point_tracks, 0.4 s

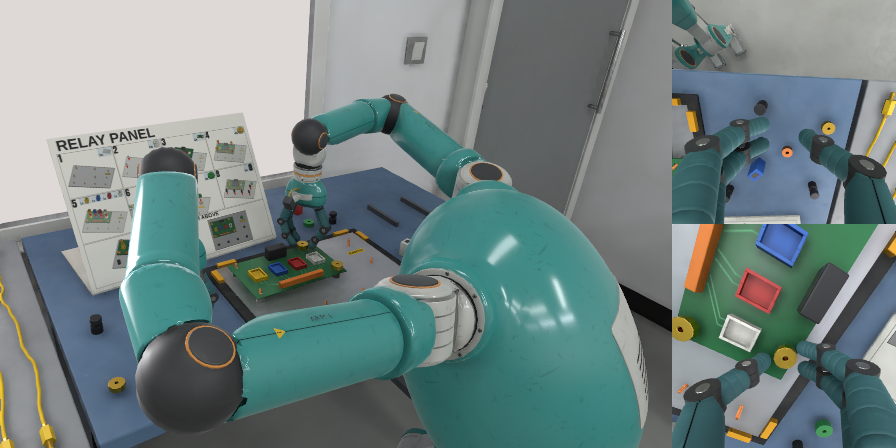R -71 34 1173, -8 89 46, -91 -25 32, 26, tips 0 -22 145, 12 21 147, -12 21 147. L -232 145 785, -9 88 47, -81 21 -54, 29, tips 0 24 145, 12 -23 146, -12 -22 146. Base. Camera 623, 8 -89 -46
0: (305.5, 188.4, 1.118)
1: (311.9, 241.4, 1.165)
2: (293.0, 236.0, 1.180)
3: (0.000, -0.022, 0.145)
4: (0.012, 0.021, 0.147)
5: (-0.012, 0.021, 0.147)
10: (171.8, 252.3, 0.729)
11: (159.5, 327.6, 0.771)
12: (192.2, 317.3, 0.798)
13: (0.000, 0.024, 0.145)
14: (0.012, -0.023, 0.146)
15: (-0.012, -0.022, 0.146)
base: (0.000, 0.000, 0.000)

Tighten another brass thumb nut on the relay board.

0: (305.4, 188.3, 1.119)
1: (312.0, 237.2, 1.183)
2: (292.5, 240.0, 1.165)
10: (171.7, 252.1, 0.729)
11: (159.4, 327.5, 0.771)
12: (192.2, 317.2, 0.798)
15: (-0.012, -0.023, 0.146)
